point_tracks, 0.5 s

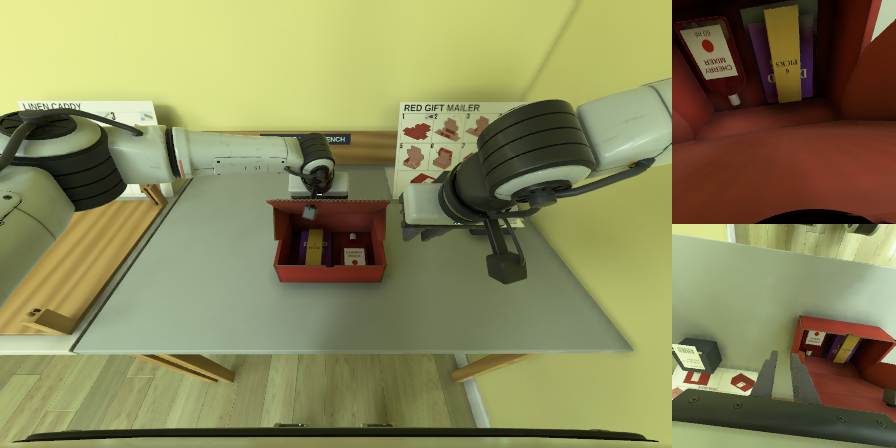R 153 19 427, 0 29 96, -100 -1 0, 24. L -37 -43 641, 0 30 96, -100 0 0, 70. Base. Head 0 48. Camera 527, 0 -67 -74
0: (445.3, 211.8, 0.312)
1: (427.0, 233.2, 0.427)
2: (403.9, 233.0, 0.427)
10: (319.1, 189.5, 0.526)
11: (306.3, 208.0, 0.641)
12: (337.9, 207.8, 0.641)
base: (0.000, 0.000, 0.000)
head: (-0.001, 0.838)

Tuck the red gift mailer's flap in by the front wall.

0: (438.6, 160.2, 0.232)
1: (410.7, 200.1, 0.349)
2: (397.8, 200.1, 0.349)
10: (318.9, 189.7, 0.526)
11: (306.2, 208.0, 0.641)
12: (337.7, 207.9, 0.641)
head: (-0.002, 0.837)
